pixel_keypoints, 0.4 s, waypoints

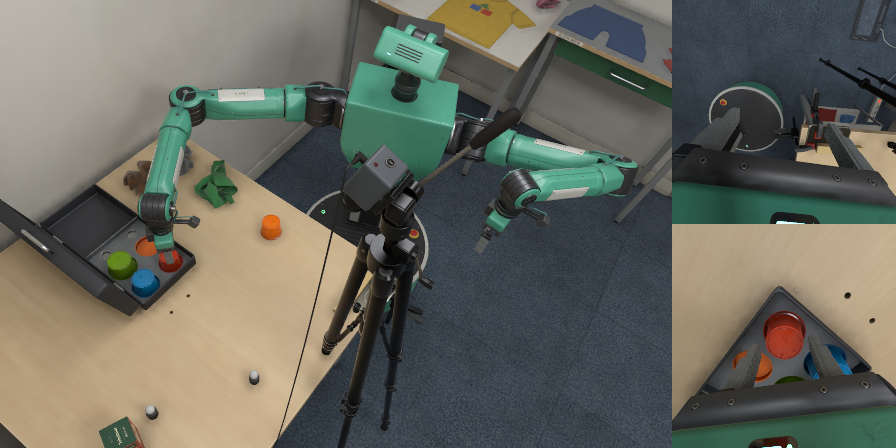R -491 77 1520, -10 57 81, 26 80 -54, 61. L 425 31 1424, -11 57 81, -64 59 -50, 110. Base. Camera 1418, 11 -58 -81

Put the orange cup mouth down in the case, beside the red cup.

R353489516357505517360542514 L668477500640537500663495500 B500500500
